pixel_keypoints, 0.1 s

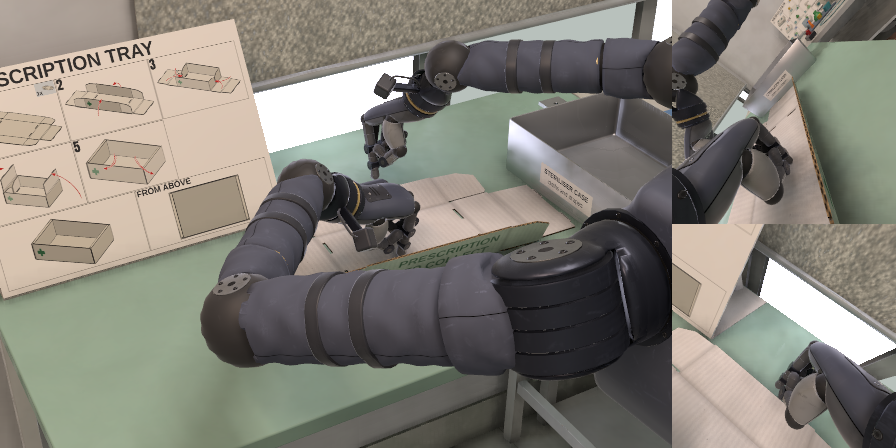R 62 -80 1681, -12 91 39, -60 -38 70, 0, tips 21 44 80, 17 47 124, 6 43 75, -10 40 66, -22 39 59. L 90 34 1550, 17 64 75, -83 51 -24, 0, tips 21 -44 80, 17 -47 124, 6 -44 74, -10 -40 66, -22 -39 60. Base. Camera 882, -1 -84 -54

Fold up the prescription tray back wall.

R550317506543432506535425506t500500500i499501501m500500501r500500500l500500500 L551463506557552505568542505t500500500i499496501m500500500r500500500l500500501 B500500500
